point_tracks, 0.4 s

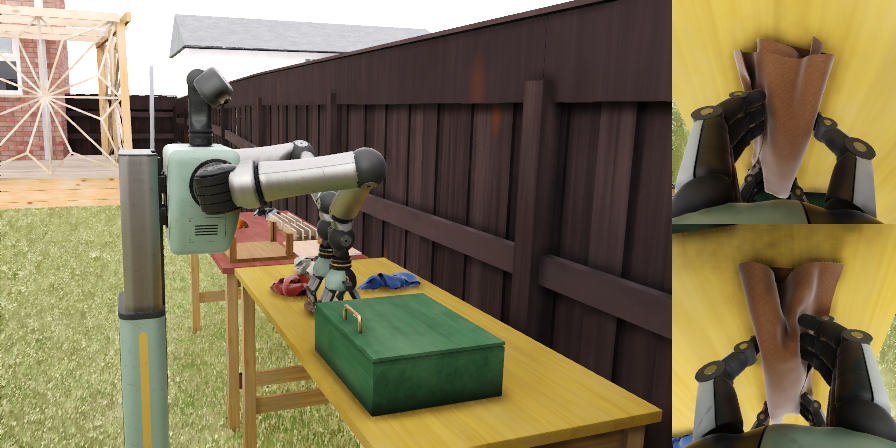R 12 270 1826, -2 98 17, -95 3 -30, 40, tips 0 -32 144, 23 24 146, 0 25 146, -23 25 146. L -29 244 1962, -4 98 18, 95 -2 32, 49, tips 0 37 144, 23 -29 146, 0 -30 146, -23 -31 146. Base. Camera 634, 1 -98 -18
0: (339.9, 276.0, 1.805)
1: (348.7, 315.3, 1.835)
2: (329.2, 317.0, 1.817)
3: (0.000, -0.032, 0.144)
4: (0.023, 0.024, 0.146)
5: (0.000, 0.025, 0.146)
6: (-0.023, 0.025, 0.146)
10: (327.0, 263.8, 1.940)
11: (336.1, 300.5, 1.973)
12: (315.2, 301.9, 1.951)
13: (0.000, 0.037, 0.144)
14: (0.023, -0.029, 0.146)
15: (0.000, -0.030, 0.146)
16: (-0.023, -0.031, 0.146)
base: (0.000, 0.000, 0.000)

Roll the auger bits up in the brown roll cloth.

0: (339.9, 274.3, 1.805)
1: (345.9, 313.8, 1.832)
2: (332.1, 315.0, 1.819)
3: (0.000, -0.022, 0.143)
4: (0.023, 0.019, 0.146)
5: (0.000, 0.017, 0.145)
6: (-0.023, 0.018, 0.145)
10: (326.9, 262.5, 1.939)
11: (333.0, 299.4, 1.968)
12: (318.1, 300.4, 1.953)
13: (0.000, 0.025, 0.143)
14: (0.023, -0.021, 0.145)
15: (0.000, -0.020, 0.145)
16: (-0.023, -0.022, 0.145)
